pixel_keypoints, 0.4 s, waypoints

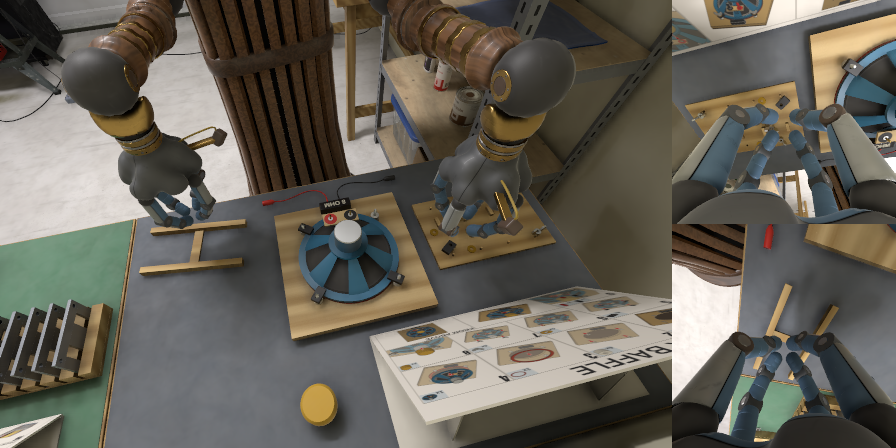R -291 -26 656, 4 56 83, -30 80 -52, 17, tips 0 -18 179, 18 0 179, 0 18 178, -18 0 179. L 232 -7 603, 4 56 83, -70 61 -37, 29, tips 0 24 179, 24 0 179, 0 -24 179, -24 0 179. Base. Camera 621, -4 -56 -83

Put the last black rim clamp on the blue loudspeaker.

R327418500t500500500i500500500m500500500r500500500 L630477636606541614621516615t500500500i501500500m500500500r500500500 B500500500
